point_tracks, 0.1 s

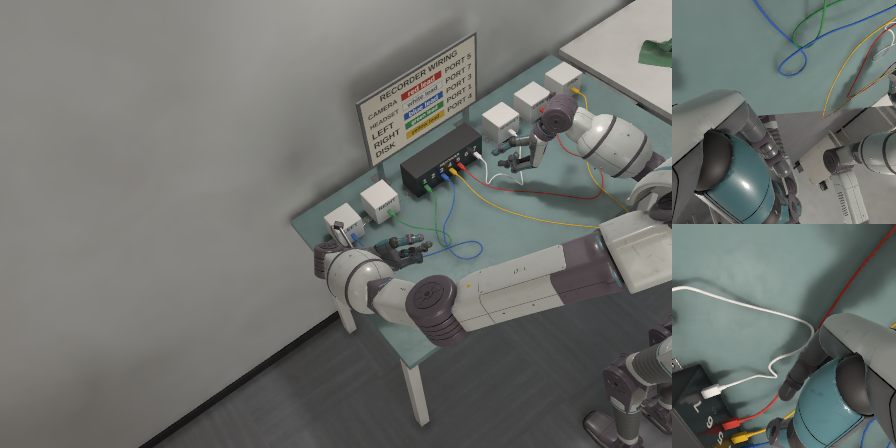R 504 -202 1864, -78 15 61, 52 69 50, 10, tips 21 36 153, 23 80 155, 9 54 92. L 227 50 1619, 82 -37 -45, -58 -44 -69, 11, tips 21 -36 153, 23 -80 155, 9 -54 93. Base. Camera 1560, -19 -59 -79
0: (538.5, 148.0, 1.791)
1: (498.0, 153.0, 1.857)
2: (501.8, 160.4, 1.872)
3: (0.021, 0.036, 0.153)
4: (0.023, 0.080, 0.155)
5: (0.009, 0.054, 0.092)
10: (382.2, 257.3, 1.672)
11: (417.8, 239.2, 1.608)
12: (423.4, 244.2, 1.630)
13: (0.021, -0.036, 0.153)
14: (0.023, -0.080, 0.155)
15: (0.009, -0.054, 0.093)
base: (0.000, 0.000, 0.000)

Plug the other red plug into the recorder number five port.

0: (545.0, 145.8, 1.757)
1: (504.5, 152.3, 1.829)
2: (509.2, 158.9, 1.845)
10: (382.1, 257.2, 1.672)
11: (417.8, 239.2, 1.608)
12: (423.4, 244.1, 1.629)
15: (0.009, -0.054, 0.092)
